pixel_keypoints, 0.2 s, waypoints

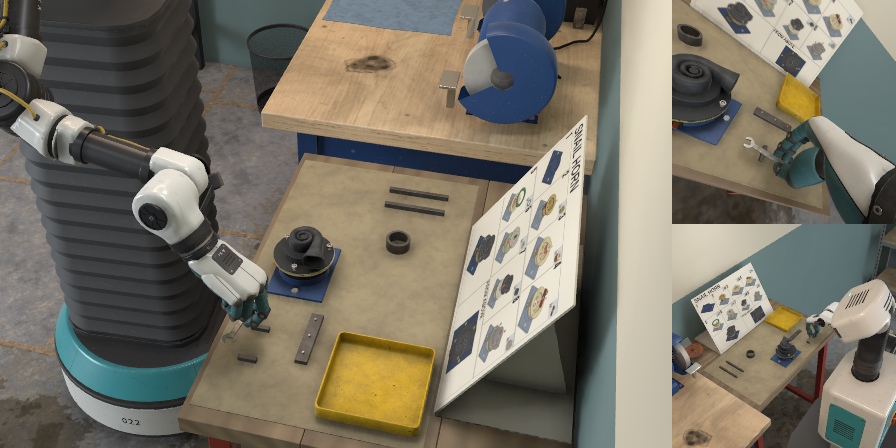R -138 137 1316, 0 76 65, 92 26 -30, 3, tips 15 36 124, 23 54 126, 7 55 125, -10 43 56, -22 41 51. Base. Camera 1010, 0 -76 -65

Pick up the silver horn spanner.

R403528509404611510414618509t501511497i499494498m499494497r500500500l500500500 B500500500
